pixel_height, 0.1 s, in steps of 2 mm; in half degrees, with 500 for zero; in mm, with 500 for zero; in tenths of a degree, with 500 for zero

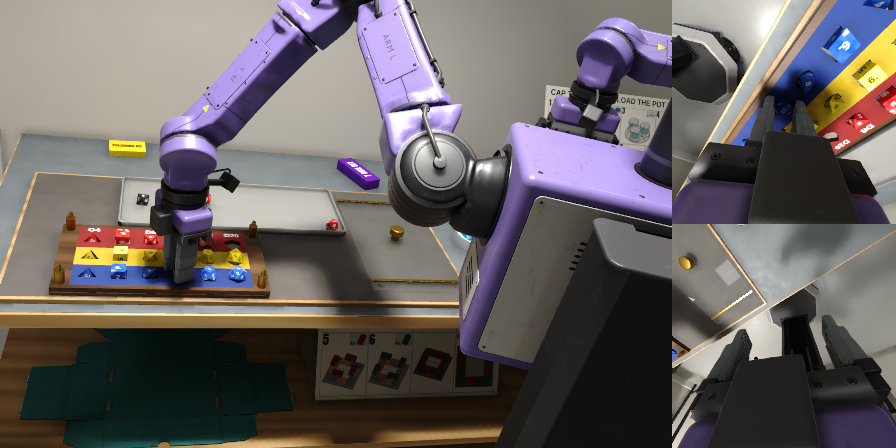R 448 405 963, 0 100 0, 99 0 -15, 94. L -134 625 856, 0 100 0, -62 0 78, 26. Base. Camera 1519, 10 50 86, 98 -19 0

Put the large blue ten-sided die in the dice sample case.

R559175557 L177268445500500500495 B500500500
